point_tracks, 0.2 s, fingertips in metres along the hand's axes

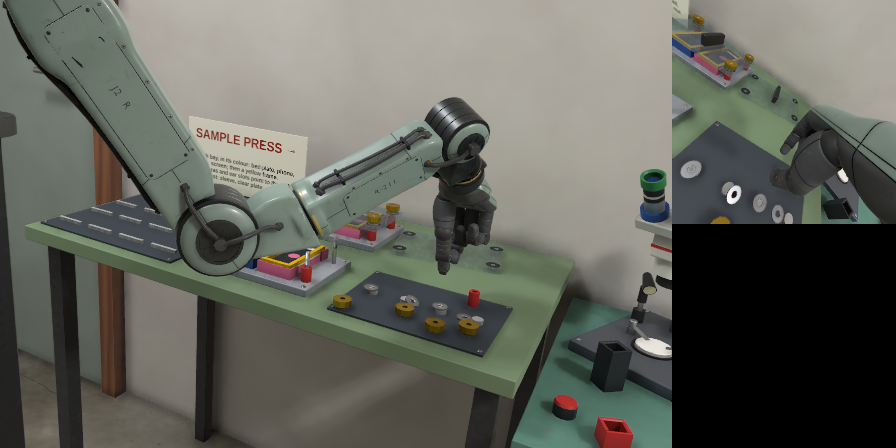R 186 56 1036, -8 94 33, 50 -25 83, 16, tips 19 32 149, 20 80 150, 8 53 89, -13 48 79. Camera 431, 8 -95 -31
0: (459.8, 186.9, 0.997)
1: (444.9, 260.5, 1.021)
2: (452.6, 254.1, 1.051)
3 thumb: (0.019, 0.032, 0.149)
4 index: (0.020, 0.080, 0.150)
5 middle: (0.008, 0.053, 0.089)
6 ring: (-0.013, 0.048, 0.079)

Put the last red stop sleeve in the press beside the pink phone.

0: (482.8, 193.3, 0.991)
1: (468.1, 267.4, 1.015)
2: (475.2, 260.8, 1.045)
4 index: (0.020, 0.081, 0.150)
5 middle: (0.008, 0.052, 0.089)
